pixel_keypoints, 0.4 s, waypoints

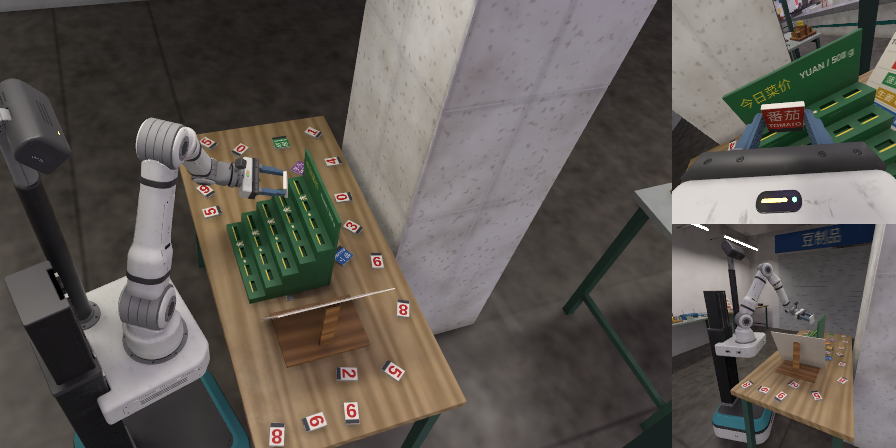R -162 -120 1763, 92 12 38, 4 92 -40, 57. Base. Camera 1572, 11 -63 -77

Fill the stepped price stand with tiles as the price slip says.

R406437527438432542444456539 B500500500
